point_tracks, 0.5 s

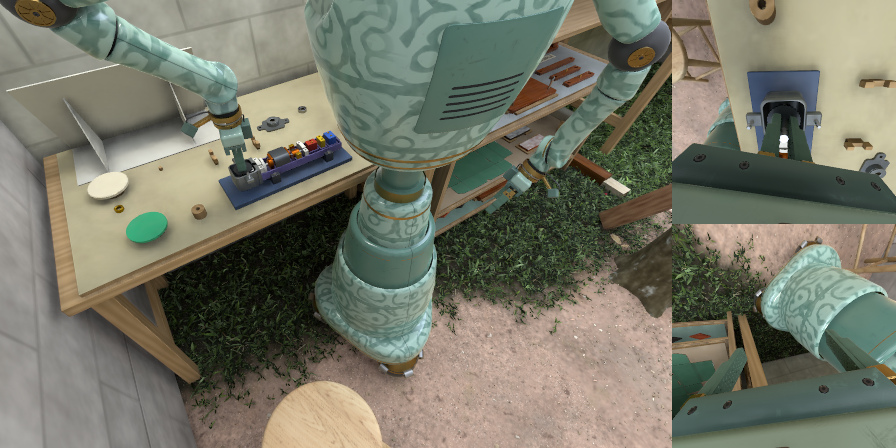R 491 -67 1039, -45 61 66, -55 39 -73, 110. L -238 -151 844, 2 64 77, -31 -73 61, 11. Base. Camera 1408, -1 -64 -77
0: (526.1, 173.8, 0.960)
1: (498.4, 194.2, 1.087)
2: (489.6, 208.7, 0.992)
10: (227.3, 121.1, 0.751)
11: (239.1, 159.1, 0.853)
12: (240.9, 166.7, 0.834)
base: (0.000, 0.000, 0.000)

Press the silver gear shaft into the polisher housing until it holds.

0: (526.0, 173.8, 0.960)
1: (498.4, 194.2, 1.087)
2: (489.6, 208.7, 0.992)
10: (230.1, 129.2, 0.766)
11: (241.5, 166.9, 0.865)
12: (242.6, 171.8, 0.853)
